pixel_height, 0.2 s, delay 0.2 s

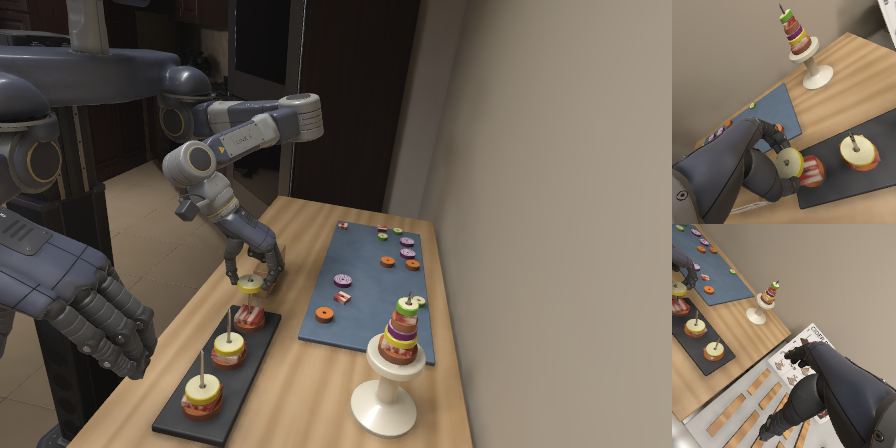R -199 269 268, 0 100 1, 98 0 18, 96, tips 15 -12 123, 21 106 124, 4 106 125, -13 107 122, -28 104 102. L -106 426 634, 0 100 0, -100 0 0, 41, tips 15 -17 125, 23 -73 125, 6 -73 125, -10 -42 56, -22 -42 51. Base. Camera 542, 5 42 91, 99 -12 0

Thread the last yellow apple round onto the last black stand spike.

R069347273500500500500 L250302063500500500485t501489498i500505500m501505498r499500500l501501501 B500500500
